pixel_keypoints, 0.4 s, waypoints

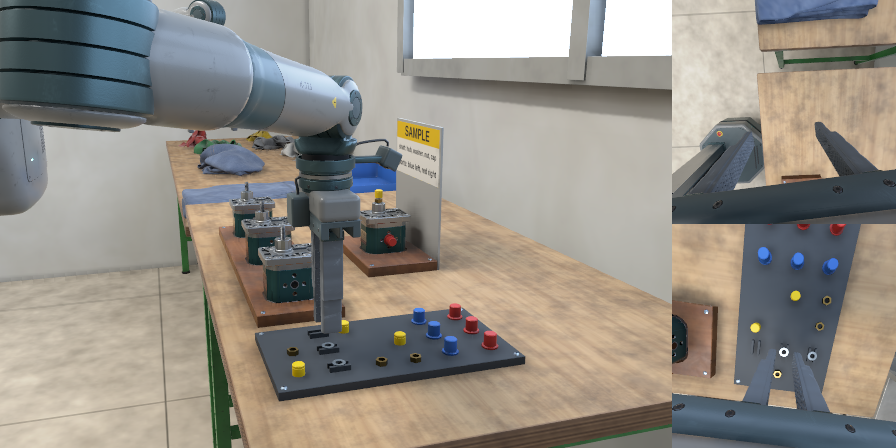R -11 116 804, 1 97 25, 27 24 -93, 26. L -301 -238 1573, 1 97 26, 93 -10 36, 95. Base. Camera 368, -1 -97 -25

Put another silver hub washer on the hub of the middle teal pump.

R489532509486658508495680509 L374279500 B500500500
